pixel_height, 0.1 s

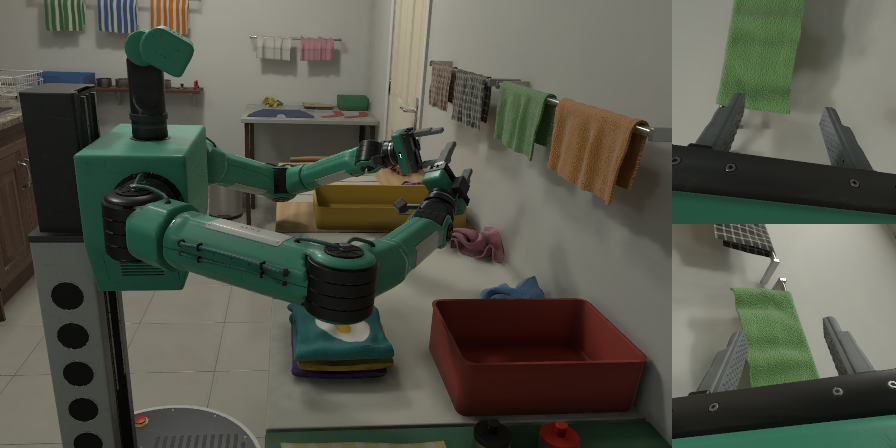R 281 284 1209, 38 -49 78, -58 -79 -21, 70. L 277 291 1390, 83 -27 -49, 33 94 4, 70. Base. Camera 610, 1 34 94, 100 -3 0

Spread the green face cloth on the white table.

R475162330504517497500 L441145319 B500500500
